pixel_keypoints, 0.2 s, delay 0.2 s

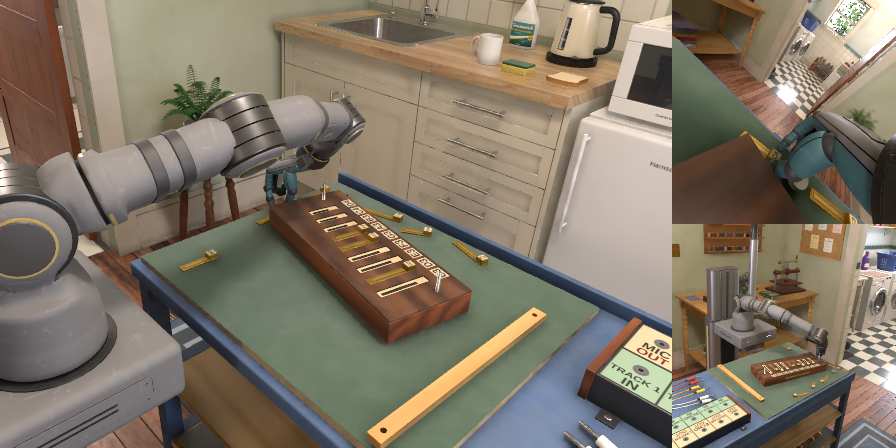R -110 -35 1084, -15 92 36, -79 -33 51, 9, tips 13 24 105, 13 54 105, 5 37 63. Base. Camera 540, 5 -87 -49

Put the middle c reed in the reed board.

R449382501446476503437471500t500504500i500499501m500500500 B500500500
